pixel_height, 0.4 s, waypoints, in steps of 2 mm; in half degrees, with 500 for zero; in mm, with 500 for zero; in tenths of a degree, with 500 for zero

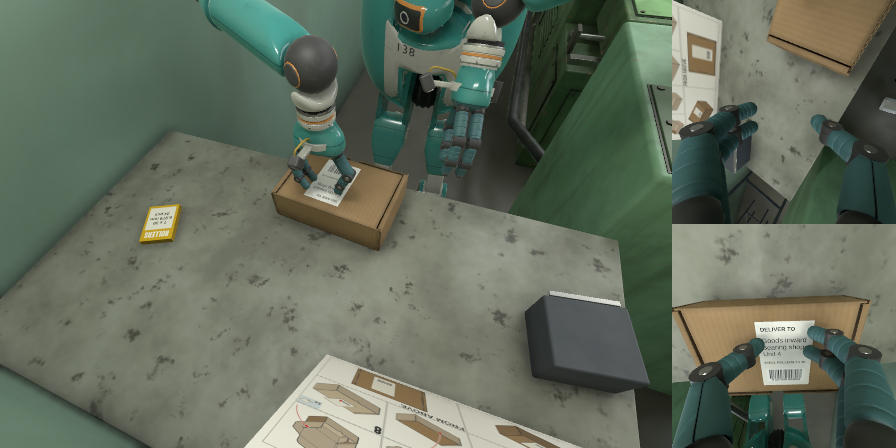R -47 472 434, -1 100 0, -91 -1 42, 45, tips 0 -31 146, 12 34 148, -12 29 146. L 176 411 421, -18 88 -44, 7 46 89, 59, tips 0 39 145, 12 -37 147, -12 -37 147. Base. Camera 1378, -4 81 58, 100 5 0

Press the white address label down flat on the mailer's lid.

R303154474499505497508t500495499i500502498m500506500 L449159484500500500501t500500500i500500500m500500500 B500500500
